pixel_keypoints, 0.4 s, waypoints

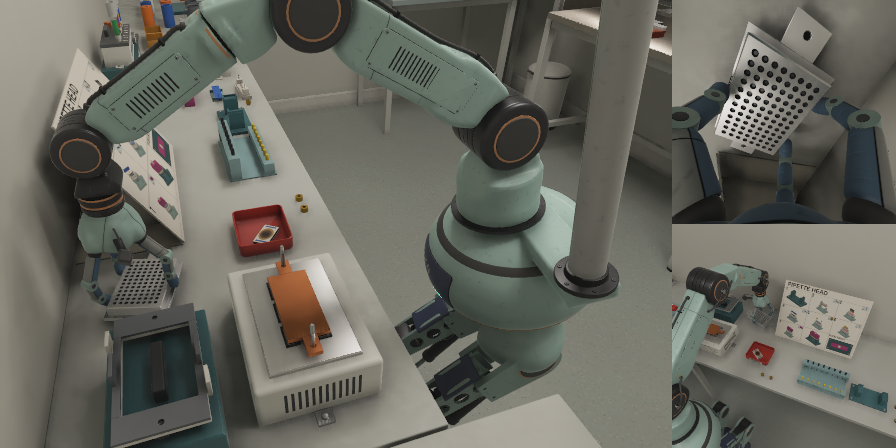R -340 95 816, -1 81 59, -100 2 -4, 87, tips 0 -71 145, 34 23 146, -35 23 147. Base. Camera 587, 0 -81 -59

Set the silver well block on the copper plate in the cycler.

R244355373300466384237469385t500529502i492482496m508481496 B500500500
